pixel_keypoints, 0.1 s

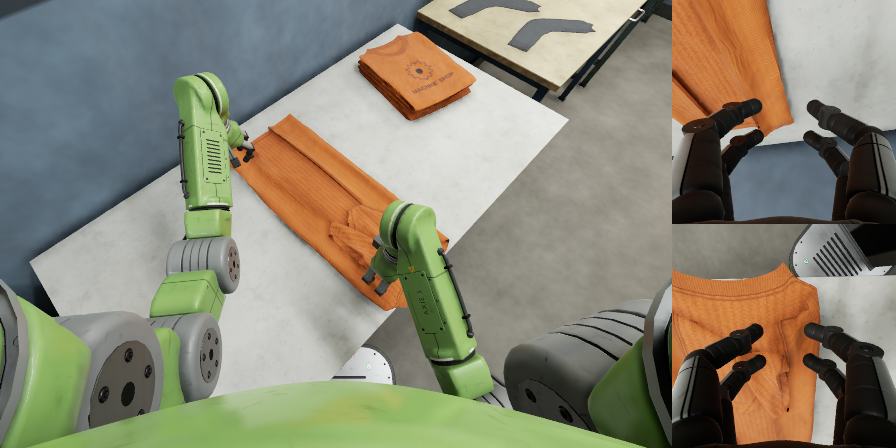R 117 119 724, 0 45 89, -71 63 -32, 40, tips 19 -28 147, 18 28 147, -18 28 147, -18 -28 146. L -273 -174 812, -11 22 97, -87 45 -20, 44, tips 19 30 146, 18 -30 147, -18 -30 146, -18 30 147. Base. Head 0 63. Camera 777, 0 -45 -89

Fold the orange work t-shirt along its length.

R557543489556560489541583492t500500500i500500500m500500500r500500500 L384365500t500500500i500500500m500500500r500500500
